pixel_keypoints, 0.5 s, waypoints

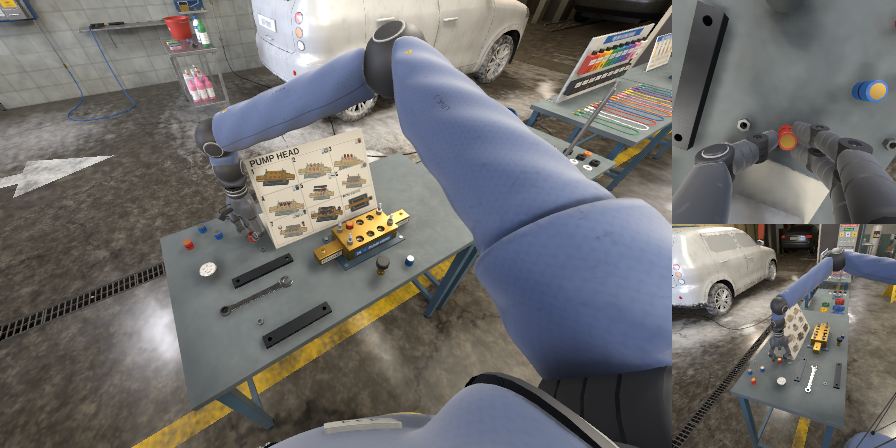R -286 32 880, 0 69 72, -78 -46 43, 15, tips 0 -18 176, 15 19 178, -15 19 178. Base. Head -15 46. Camera 696, 0 -69 -72

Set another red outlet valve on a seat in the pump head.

R403462461414505468410501461t500512495i500492497m500490497 B500500500
